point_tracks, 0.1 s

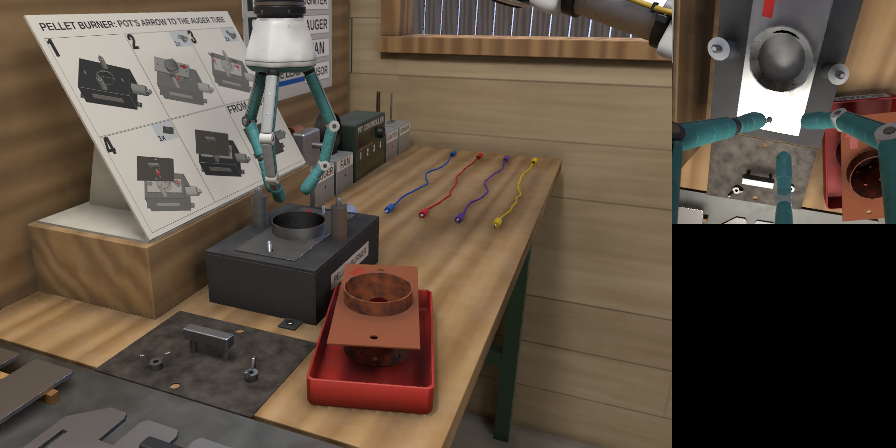R -63 -47 763, 1 94 34, 73 23 -64, 38, tips 0 -26 200, 21 12 200, -22 13 200. Base. Camera 1236, 0 -94 -34
0: (281.6, 89.3, 0.723)
1: (269.6, 181.7, 0.782)
2: (301.0, 190.3, 0.745)
3: (0.000, -0.026, 0.200)
4: (0.021, 0.012, 0.200)
5: (-0.022, 0.013, 0.200)
base: (0.000, 0.000, 0.000)

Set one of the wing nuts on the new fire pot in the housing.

0: (270.5, 120.4, 0.680)
1: (258.3, 217.6, 0.733)
2: (291.9, 224.8, 0.708)
3: (0.000, -0.019, 0.198)
4: (0.015, 0.009, 0.198)
5: (-0.016, 0.010, 0.198)
